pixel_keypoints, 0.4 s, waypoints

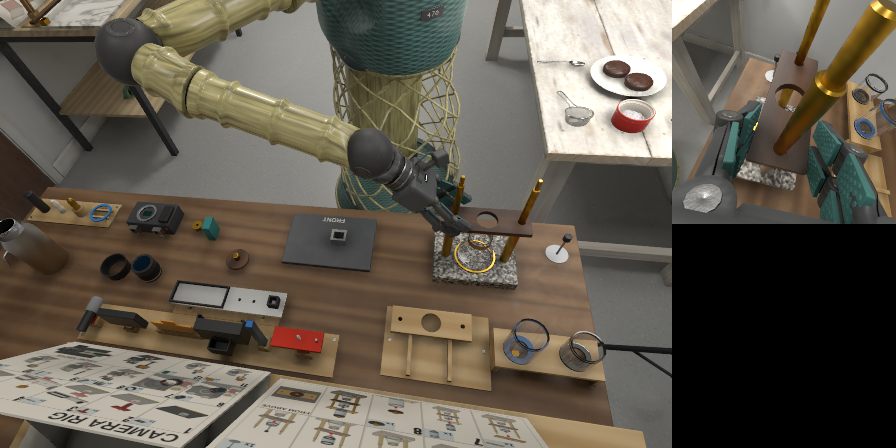R 240 -20 796, 79 45 41, -17 81 -56, 57. Camera 846, -11 -57 -81

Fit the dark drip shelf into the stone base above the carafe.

R576447514618470510618510517
